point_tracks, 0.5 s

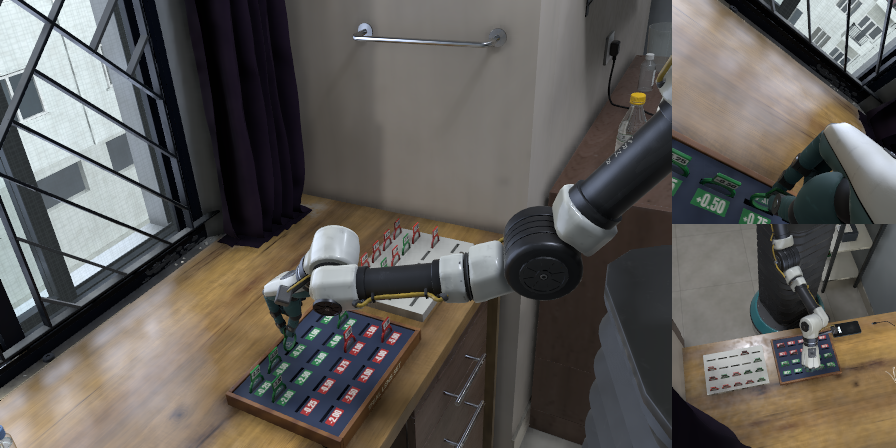R -87 186 1124, 4 85 53, -79 -30 53, 0, tips 15 41 125, 16 54 126, 7 44 66, -10 41 60, -21 40 54. Base. Camera 1531, -9 -86 -50
0: (280.7, 273.4, 1.061)
1: (290.5, 329.9, 1.119)
2: (282.1, 325.6, 1.130)
3: (0.015, 0.041, 0.125)
4: (0.016, 0.054, 0.126)
5: (0.007, 0.044, 0.066)
6: (-0.010, 0.041, 0.060)
7: (-0.021, 0.040, 0.054)
base: (0.000, 0.000, 0.000)

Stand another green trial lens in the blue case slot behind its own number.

0: (282.5, 282.0, 1.069)
1: (292.0, 337.7, 1.127)
2: (283.6, 333.3, 1.138)
3: (0.015, 0.048, 0.123)
4: (0.017, 0.046, 0.123)
7: (-0.021, 0.040, 0.055)
